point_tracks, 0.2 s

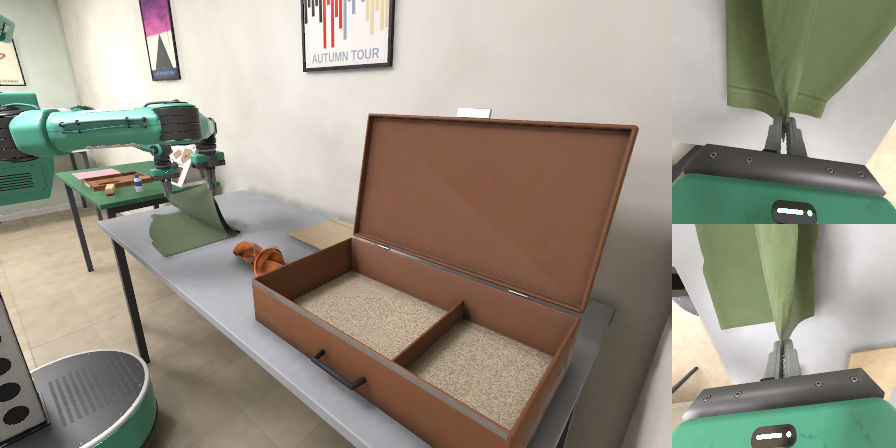R -463 -142 1343, 1 94 34, 70 -25 67, 4. L -774 -138 1671, 1 94 35, -71 25 -66, 8. Base. Camera 1345, -1 -94 -35
0: (206.2, 152.3, 1.303)
1: (207.3, 185.4, 1.335)
2: (213.2, 184.3, 1.351)
10: (162.8, 167.3, 1.629)
11: (164.2, 193.6, 1.662)
12: (170.4, 192.4, 1.681)
base: (0.000, 0.000, 0.000)

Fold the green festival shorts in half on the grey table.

0: (204.3, 154.0, 1.299)
1: (206.4, 187.0, 1.334)
2: (211.4, 185.9, 1.348)
10: (162.2, 167.5, 1.627)
11: (164.5, 193.7, 1.663)
12: (169.8, 192.6, 1.679)
